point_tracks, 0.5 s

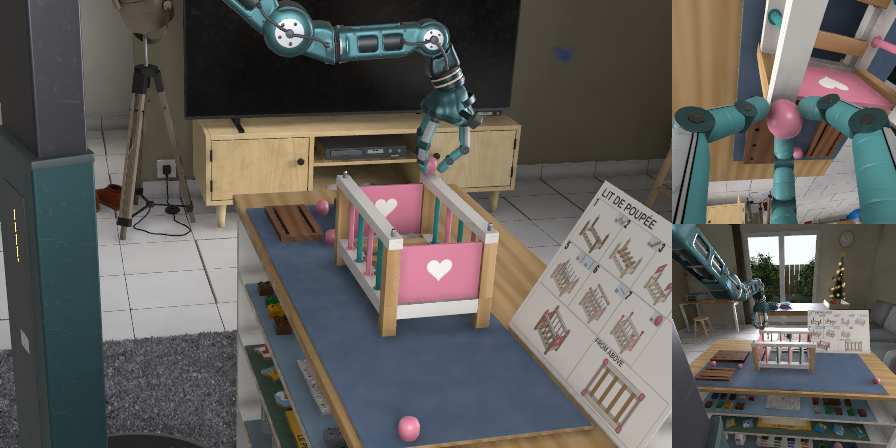R 183 -120 1935, -25 90 36, -97 -25 -5, 29, tips 0 -23 152, 20 11 153, -19 11 153. Base. Camera 795, 4 -93 -36
0: (447.7, 102.9, 1.892)
1: (441.5, 164.4, 1.937)
2: (417.4, 158.0, 1.934)
3: (0.000, -0.023, 0.152)
4: (0.020, 0.011, 0.153)
5: (-0.019, 0.011, 0.153)
base: (0.000, 0.000, 0.000)

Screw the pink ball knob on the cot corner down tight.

0: (447.4, 103.6, 1.888)
1: (436.8, 163.7, 1.934)
2: (421.6, 159.0, 1.936)
3: (0.000, -0.016, 0.150)
4: (0.009, 0.006, 0.148)
5: (-0.008, 0.005, 0.148)
